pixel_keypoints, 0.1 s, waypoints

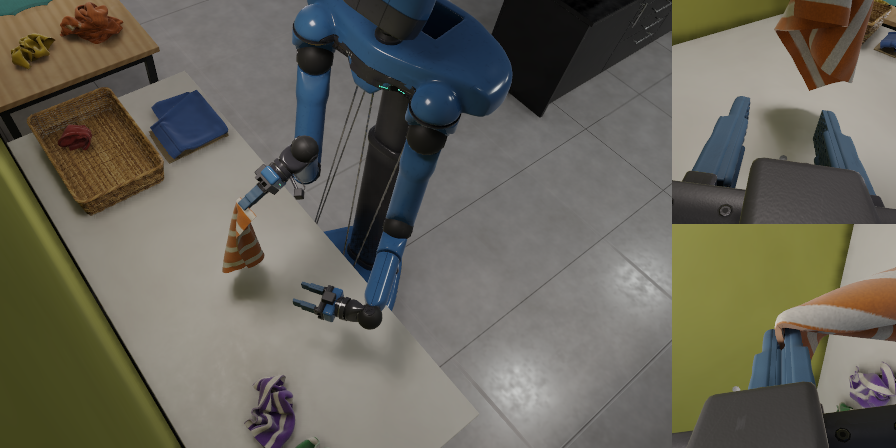R -249 -53 1540, -74 67 4, 13 8 99, 4. L -106 215 1716, -92 -26 30, 38 -75 53, 52. Base. Camera 2554, 8 -55 -83

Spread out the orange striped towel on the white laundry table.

R441425500408469498411470503 L500621499469589500460618500 B500500500
